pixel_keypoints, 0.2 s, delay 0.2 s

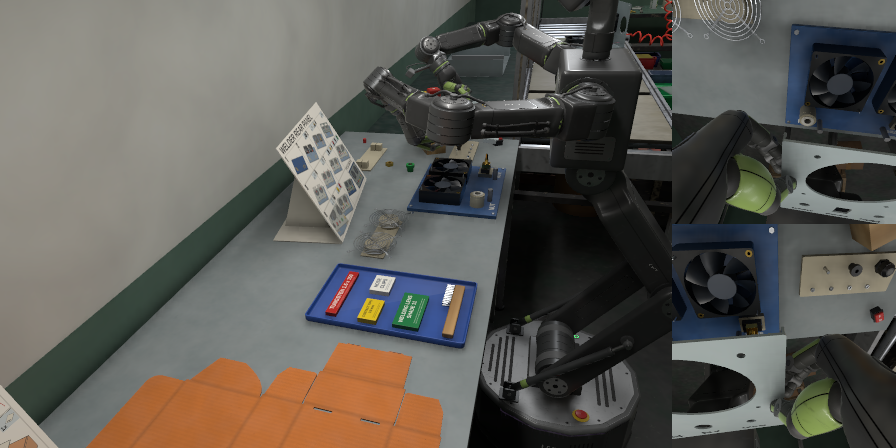R 419 -382 1627, 60 55 -59, 20 60 77, 1, tips 14 38 123, 26 48 123, 6 59 125, -10 43 56, -22 41 51. L 280 -241 1389, 95 5 32, 8 -99 -9, 4, tips 12 -38 123, 19 -53 125, 5 -60 125, -10 -43 56, -22 -42 51. Base. Camera 690, -7 -88 -47

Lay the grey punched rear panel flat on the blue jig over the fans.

R603321517631341519631346515t511539476i494489494m498473483r500500500l501500500 L563389520602391520602399519t513460475i500517492m499524485r500500500l500500500 B500500500
